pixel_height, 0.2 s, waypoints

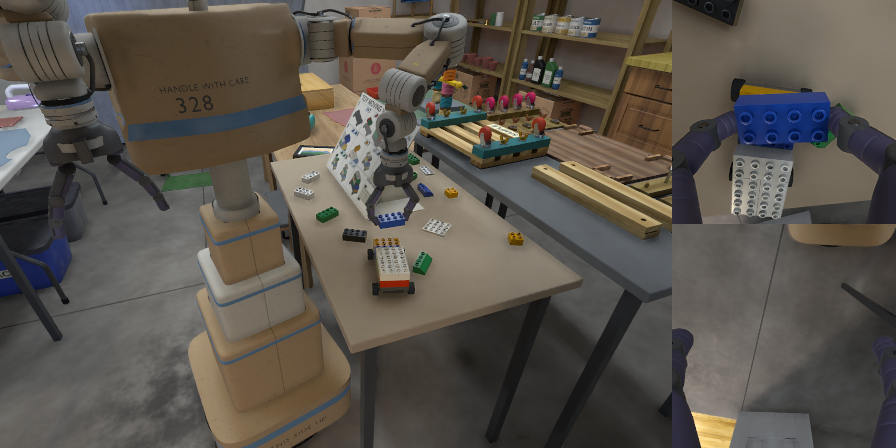R -358 297 502, 0 100 0, 86 0 50, 126, tips 0 -74 146, 0 74 147. L 120 493 787, 0 100 0, 98 0 20, 57, tips 0 36 146, 0 -37 146. Base. Camera 604, -2 54 84, 100 3 0

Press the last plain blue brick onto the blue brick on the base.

R112215306500500500500 L389225113499519501485t500468489i500546482 B500500500
